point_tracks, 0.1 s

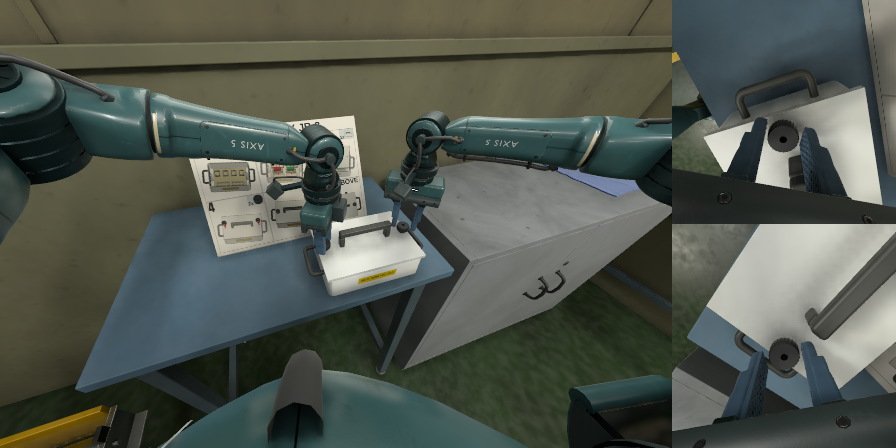R 161 -3 529, 0 75 66, -94 -22 25, 33. L -27 39 488, -1 75 66, 24 -64 73, 33. Base. Head -7 41. Camera 445, 0 -75 -66
0: (415.2, 176.7, 0.450)
1: (414.8, 224.3, 0.522)
2: (391.8, 219.3, 0.536)
10: (320.7, 195.2, 0.409)
11: (325.9, 232.9, 0.507)
12: (319.0, 249.9, 0.469)
base: (0.000, 0.000, 0.000)
head: (-0.121, 0.720)

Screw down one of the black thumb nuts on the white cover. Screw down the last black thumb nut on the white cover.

0: (414.9, 178.0, 0.452)
1: (414.1, 222.4, 0.532)
2: (391.8, 223.0, 0.530)
10: (320.7, 196.3, 0.409)
11: (323.0, 233.6, 0.508)
12: (322.3, 251.2, 0.469)
head: (-0.123, 0.720)
